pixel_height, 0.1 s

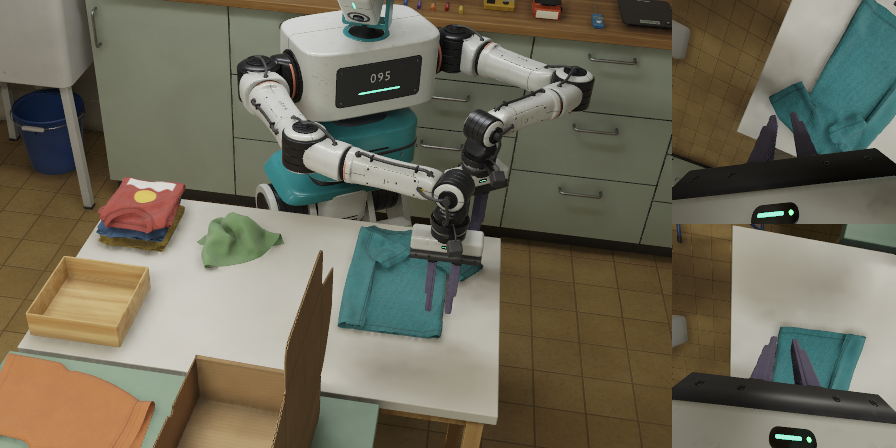R 235 1110 1264, 0 100 -2, -99 0 16, 26. L 316 1110 1489, 0 100 0, -90 0 -44, 26. Base. Camera 1184, 2 59 81, 100 -3 0

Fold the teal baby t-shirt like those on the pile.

R438306069500500500500 L465235069500483500503 B500500500
